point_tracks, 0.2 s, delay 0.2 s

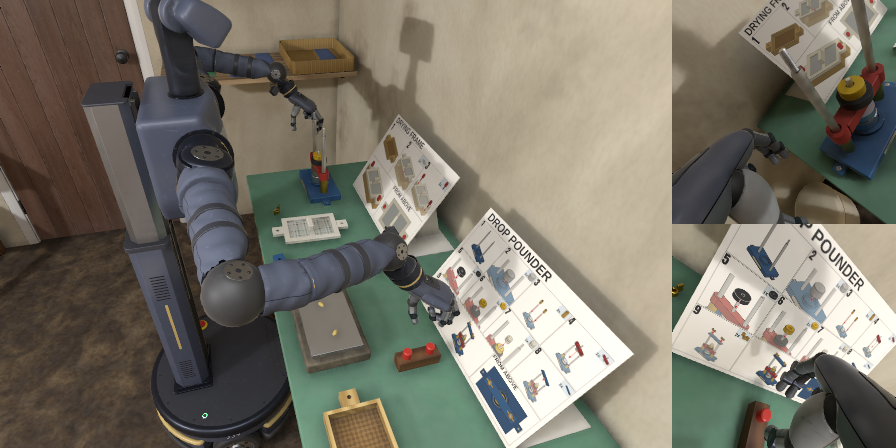R 202 206 913, -1 84 55, 100 0 2, 40, tips 15 19 124, 24 75 126, 6 74 125, -10 40 66, -21 39 59. L -114 -357 1576, -2 79 62, -99 -12 12, 70, tips 14 -4 124, 24 -89 125, 6 -89 125, -10 -40 66, -22 -39 60. Base. Camera 837, 2 -79 -61
0: (435.4, 275.4, 0.848)
1: (413.9, 317.9, 0.913)
2: (441.6, 317.6, 0.914)
3: (0.015, 0.019, 0.124)
4: (0.024, 0.075, 0.126)
5: (0.006, 0.074, 0.125)
6: (-0.010, 0.040, 0.066)
7: (-0.021, 0.039, 0.059)
10: (304.0, 96.7, 1.502)
11: (293.0, 126.7, 1.581)
12: (316.5, 129.0, 1.571)
13: (0.014, -0.004, 0.124)
14: (0.024, -0.089, 0.125)
15: (0.006, -0.089, 0.125)
16: (-0.010, -0.040, 0.066)
17: (-0.022, -0.039, 0.060)
base: (0.000, 0.000, 0.000)

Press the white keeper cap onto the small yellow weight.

0: (459.1, 321.7, 0.782)
1: (433.3, 361.7, 0.851)
2: (463.5, 364.5, 0.847)
6: (-0.010, 0.040, 0.065)
10: (304.1, 96.7, 1.502)
11: (293.1, 126.7, 1.581)
12: (316.5, 129.0, 1.571)
13: (0.014, -0.003, 0.124)
16: (-0.010, -0.040, 0.065)
17: (-0.021, -0.039, 0.060)
